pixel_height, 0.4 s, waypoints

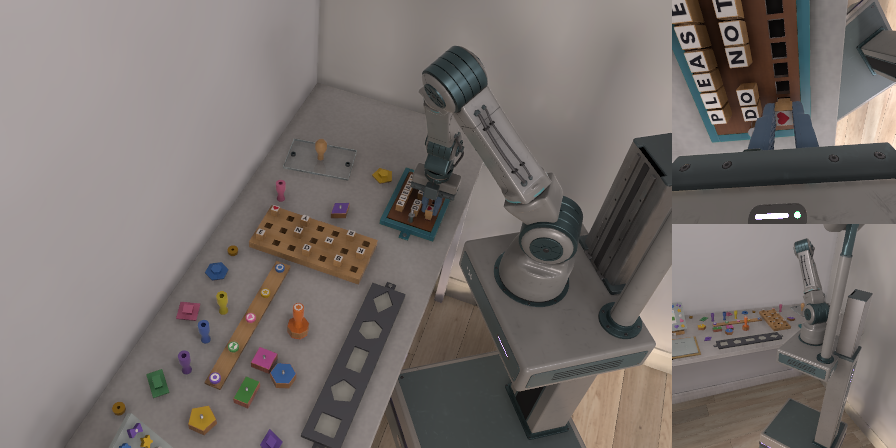R 304 1358 1245, 0 100 0, 92 -1 -38, 18. Base. Camera 1413, 4 75 66, 100 -5 0

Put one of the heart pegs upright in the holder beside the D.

R428211039500499500482 B500500500
